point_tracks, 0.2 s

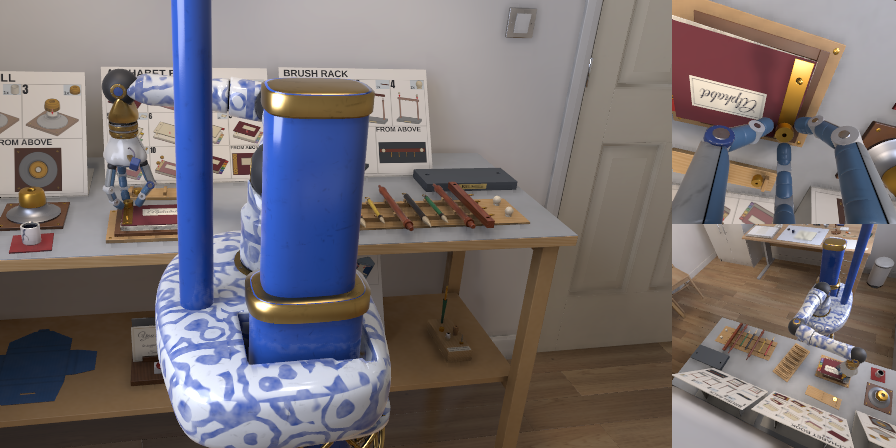R -457 -54 1565, -6 90 42, -100 -8 1, 29, tips 0 -23 147, 20 11 147, -19 11 146. Base. Camera 1476, 6 -91 -41
0: (123.9, 146.8, 1.514)
1: (138.3, 199.4, 1.565)
2: (116.2, 197.7, 1.565)
3: (0.000, -0.023, 0.147)
4: (0.020, 0.011, 0.147)
5: (-0.019, 0.011, 0.146)
base: (0.000, 0.000, 0.000)

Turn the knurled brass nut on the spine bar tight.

0: (122.9, 147.0, 1.514)
1: (137.9, 197.4, 1.575)
2: (115.1, 200.0, 1.555)
3: (0.000, -0.022, 0.147)
4: (0.020, 0.012, 0.147)
